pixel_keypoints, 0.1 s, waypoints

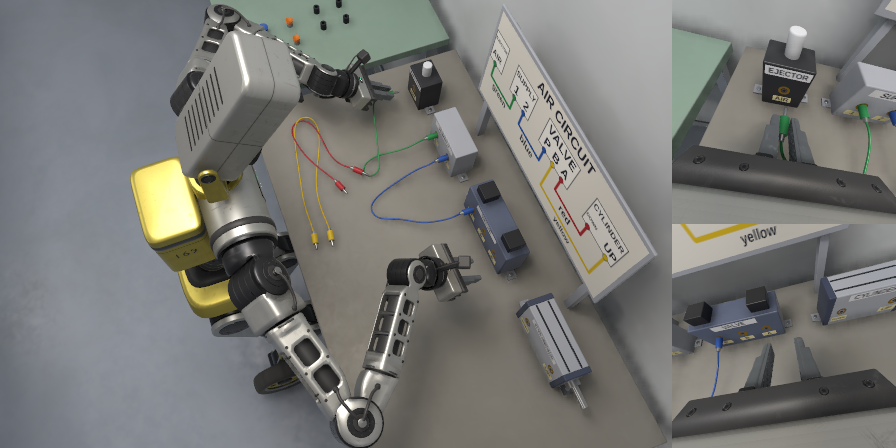R 291 101 1283, 75 2 67, 33 86 -39, 30. L 134 -344 1556, 79 1 61, 29 87 -40, 14. Base. Camera 1364, -4 -40 -91

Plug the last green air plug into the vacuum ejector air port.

R598571500 L522294508558307510556298506 B500500500
